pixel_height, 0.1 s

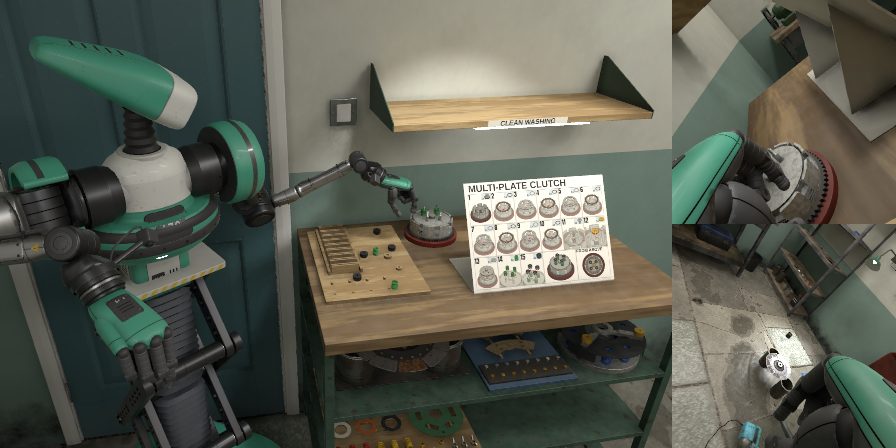R -252 523 566, 10 99 -9, 80 -13 -59, 5, tips 15 32 125, 16 61 126, 7 43 74, -10 40 66, -21 39 59. L 214 679 1463, 24 97 3, -95 24 -18, 16, tips 15 -25 124, 15 -69 125, 6 -44 74, -10 -41 66, -22 -39 60. Base. Camera 801, 0 44 90, 100 0 0

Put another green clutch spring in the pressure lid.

R159376278500500500501t500500500i501500500m500500500r500500500l500500500 L392221100500515513499t500499500i500500500m500500499r500500499l500500500 B500500500
